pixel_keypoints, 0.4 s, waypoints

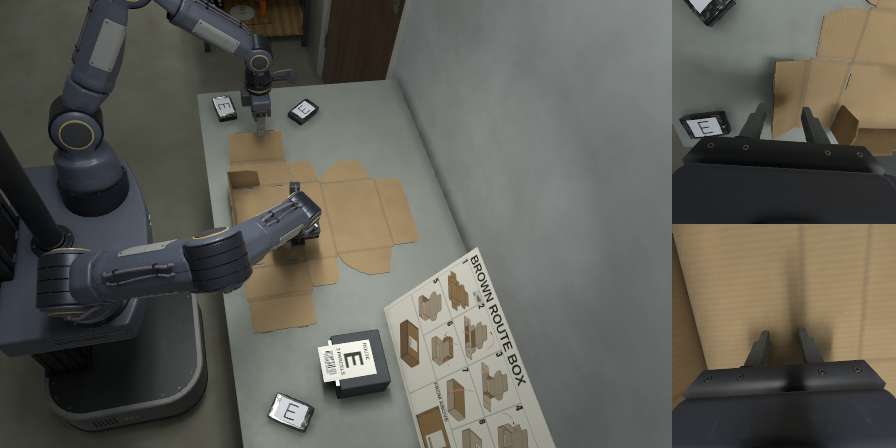R -113 41 1347, -17 30 94, 97 -12 22, 40. L -206 -268 1435, -10 61 79, 21 79 -58, 50. Base. Camera 1177, 12 -54 -84

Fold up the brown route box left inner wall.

R458506508440529506466525508 L422314521425379520421353519 B500500500
